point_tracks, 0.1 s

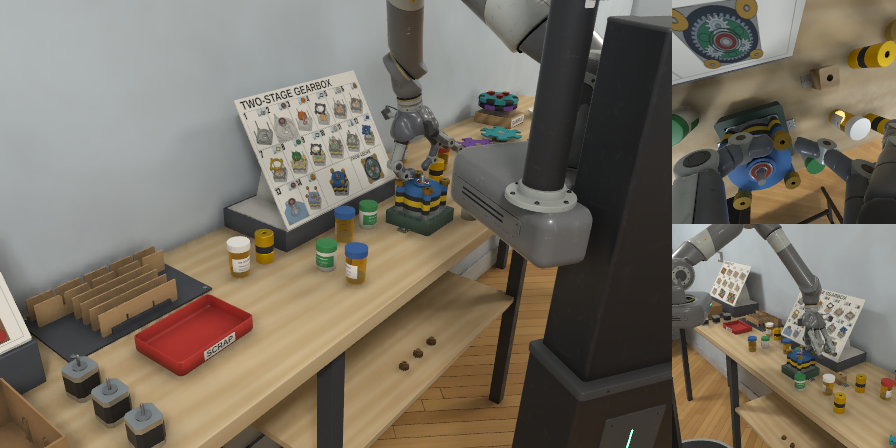R 205 -129 1504, 18 82 55, 80 -45 40, 25, tips 0 -25 158, 30 124 157, 0 23 160, -30 124 157. Base. Camera 647, 1 -90 -44
0: (412.1, 127.2, 1.438)
1: (410.8, 174.6, 1.495)
2: (424.4, 167.2, 1.512)
3: (0.000, -0.025, 0.158)
4: (0.030, 0.124, 0.157)
5: (0.000, 0.023, 0.160)
6: (-0.030, 0.124, 0.157)
base: (0.000, 0.000, 0.000)

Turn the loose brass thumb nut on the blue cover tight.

0: (412.2, 127.4, 1.438)
1: (410.9, 174.7, 1.495)
2: (424.2, 167.3, 1.513)
4: (0.030, 0.124, 0.158)
